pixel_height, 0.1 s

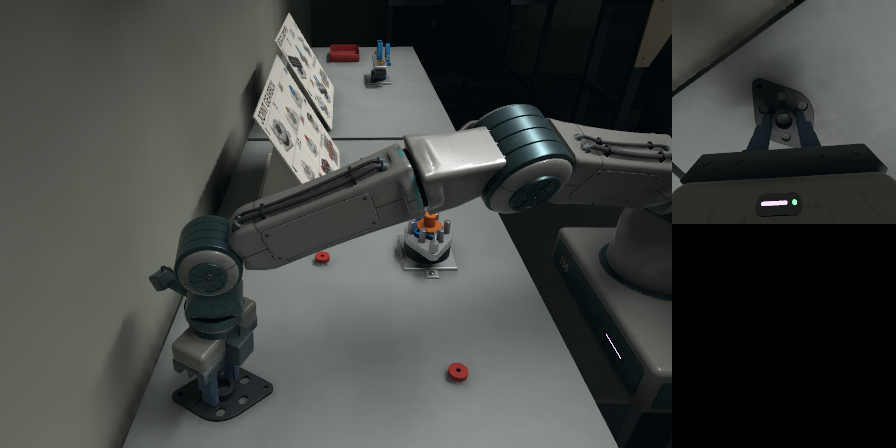R -163 541 433, -9 100 3, 44 1 90, 35. Camera 563, -1 55 84, 100 1 0

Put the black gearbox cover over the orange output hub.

R219379029500500500466
